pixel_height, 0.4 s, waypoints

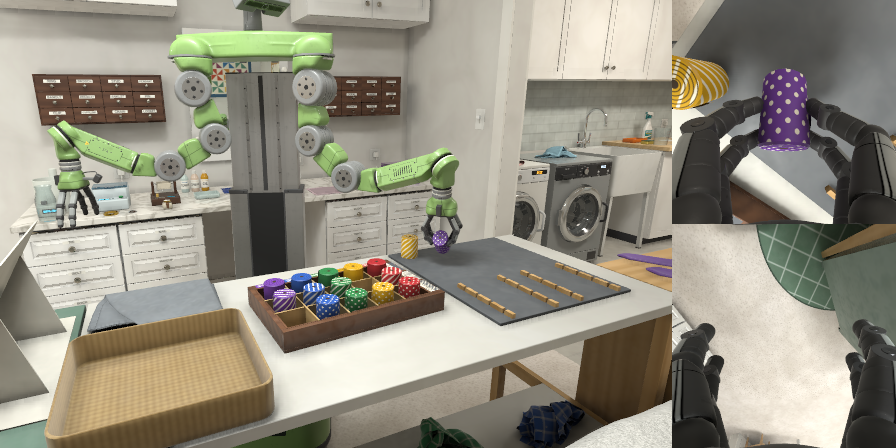R -820 355 1378, 0 100 0, 3 0 -100, 126, tips 18 -74 147, 18 74 147, -18 74 147, -18 -74 147. L 330 439 1362, 8 98 17, 91 0 -41, 37, tips 19 27 146, 18 -26 146, -18 -26 146, -18 27 146. Base. Camera 535, 0 27 96, 100 1 0

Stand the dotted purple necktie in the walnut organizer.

R078216179500500500500t500500500i500500500m500500500r500500500 L442239096470511516485t500489497i500518494m500519495r500483495 B499500500
